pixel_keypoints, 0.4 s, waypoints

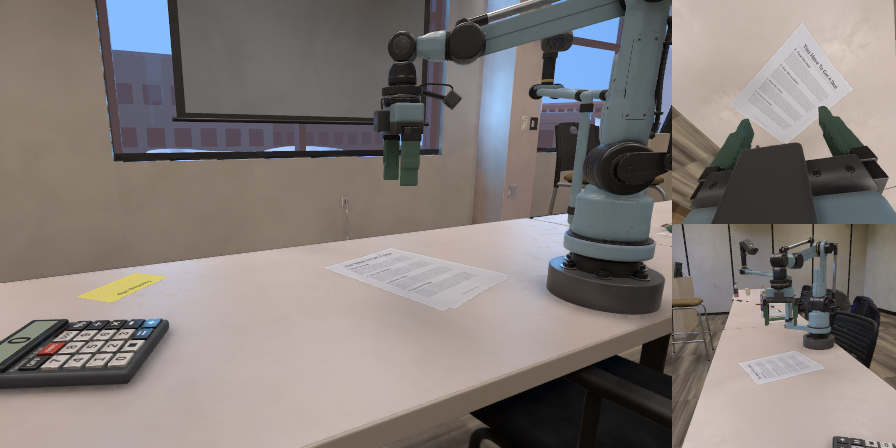R 114 -87 712, 0 98 21, -15 -21 97, 94. Camera 989, 0 -98 -21

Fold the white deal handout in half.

R552407483574519497529501469
